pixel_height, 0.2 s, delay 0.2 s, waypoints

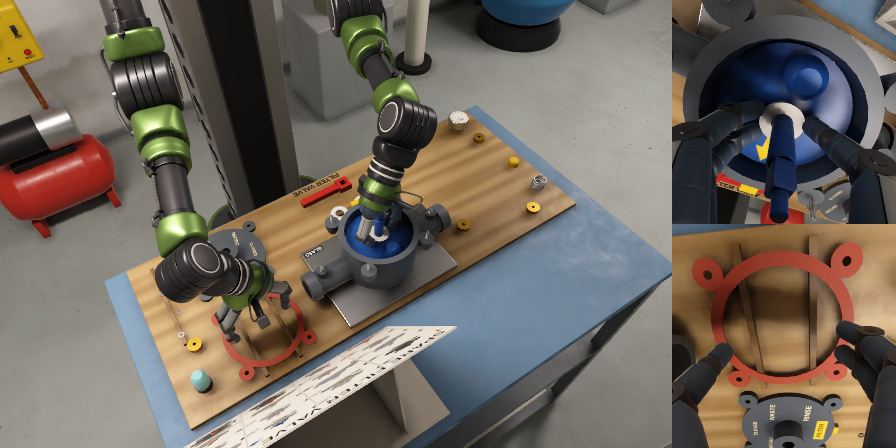R -181 836 430, 0 100 0, -85 0 -52, 90, tips 0 -54 146, 12 53 147, -12 53 147. L 45 783 581, 0 100 2, -62 2 -78, 33, tips 0 25 145, 12 -25 147, -12 -26 147. Base. Camera 903, -4 79 61, 100 5 0

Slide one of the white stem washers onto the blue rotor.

R258316068500500500501t500500500i500500500m500500500 L378211180500500500512t500507500i500495500m500495500 B500500500
